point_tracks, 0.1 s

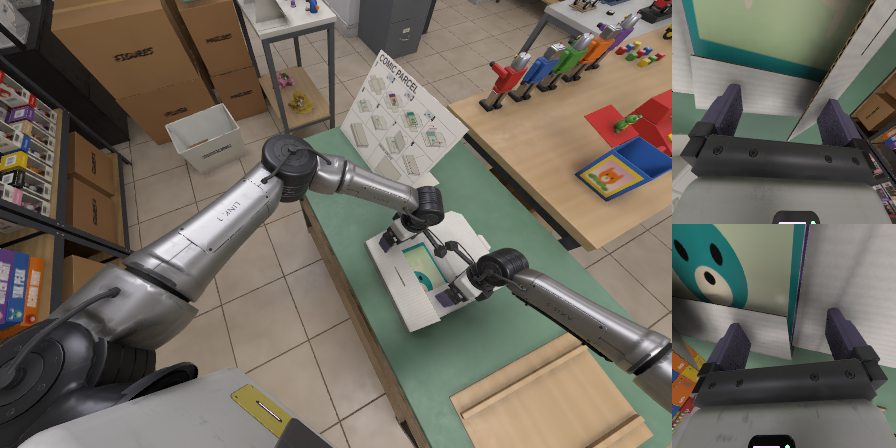R 336 189 641, -20 54 82, 80 -40 46, 94. L 187 46 675, -15 50 85, -86 35 -36, 94. Base. Camera 1526, 0 -43 -90
0: (483.2, 274.1, 0.543)
1: (440.7, 300.1, 0.615)
2: (463.0, 278.9, 0.667)
10: (415.1, 217.4, 0.573)
11: (382.0, 245.5, 0.655)
12: (410.9, 231.2, 0.696)
base: (0.000, 0.000, 0.000)

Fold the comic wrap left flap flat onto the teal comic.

0: (481.9, 275.2, 0.547)
1: (439.6, 301.5, 0.616)
2: (461.2, 280.2, 0.671)
10: (411.5, 219.9, 0.575)
11: (383.0, 245.3, 0.672)
12: (414.2, 229.8, 0.695)
